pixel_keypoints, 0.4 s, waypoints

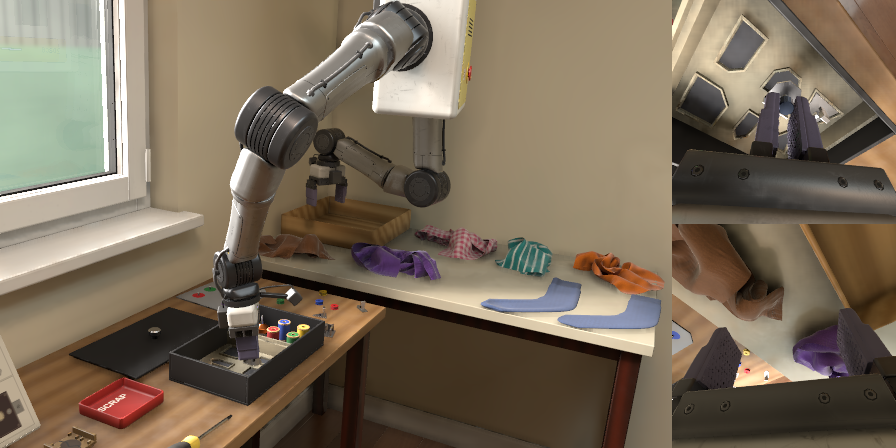R -29 -72 1953, -6 96 26, 79 -11 60, 94. L -169 245 1287, 8 96 27, 8 26 -96, 13. Base. Camera 638, 6 -96 -26

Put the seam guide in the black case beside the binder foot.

R492402500 L404609503412698508412691499 B500500500
